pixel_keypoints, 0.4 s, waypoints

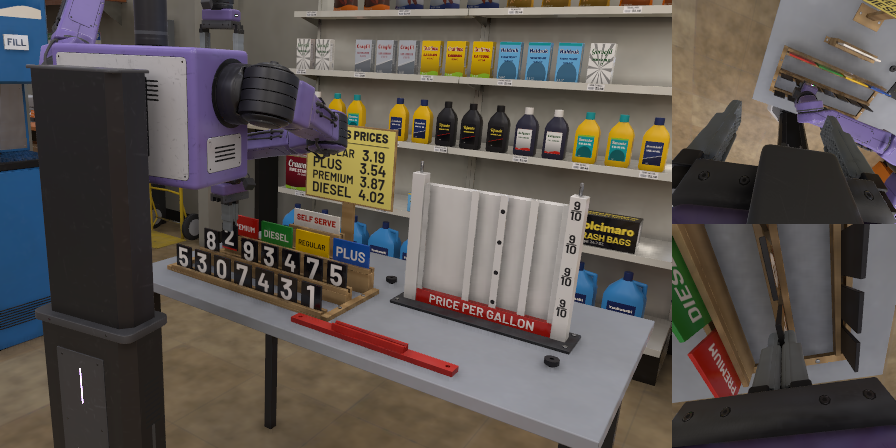R -287 5 1612, -4 96 26, -58 19 -79, 5. L -312 -456 1626, -4 96 26, 91 14 -39, 94. Base. Camera 558, 4 -96 -26

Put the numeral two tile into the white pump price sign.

R407384474411451476402454472 L385181500
